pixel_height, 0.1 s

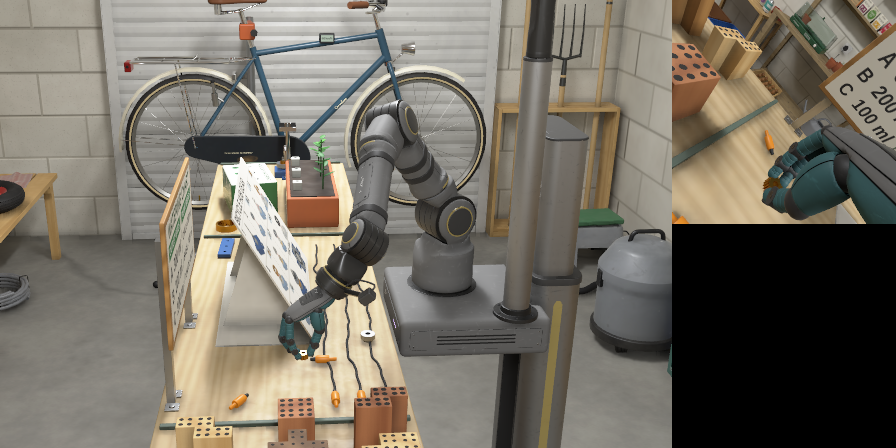R -53 678 1222, 0 100 -1, -99 -1 -16, 8, tips 13 28 104, 20 49 106, 6 49 105. Base. Camera 766, 0 34 94, 100 0 0

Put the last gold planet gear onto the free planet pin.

R306327106500531500492t502511497i499494498m500496498 B500500500
